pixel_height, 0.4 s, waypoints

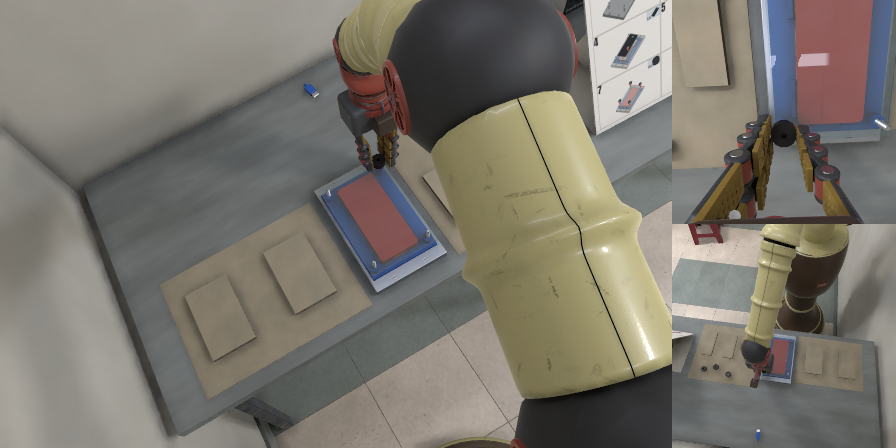R -34 831 523, -1 100 0, -88 -1 -48, 24. Base. Camera 900, -12 90 43, 99 13 0

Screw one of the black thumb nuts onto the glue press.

R377157069500431500514 B501500500
